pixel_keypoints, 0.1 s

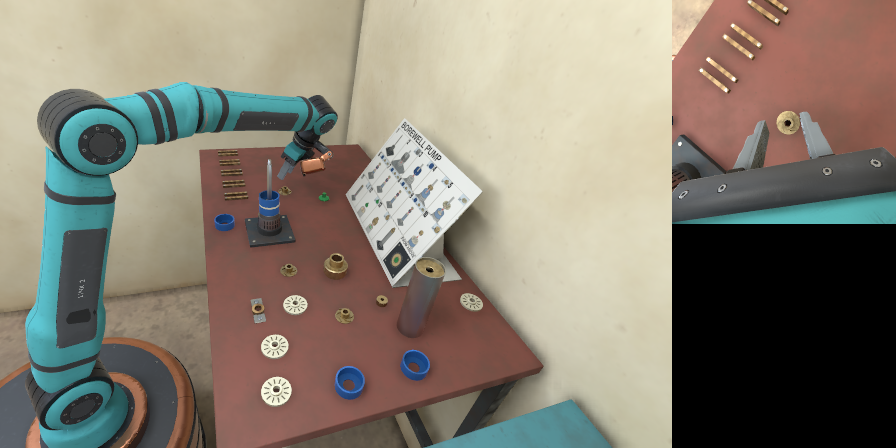R -157 -162 1141, -49 60 63, 38 -51 77, 41. Camera 624, 11 -81 -58

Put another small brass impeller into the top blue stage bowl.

R466382503444429503454417503
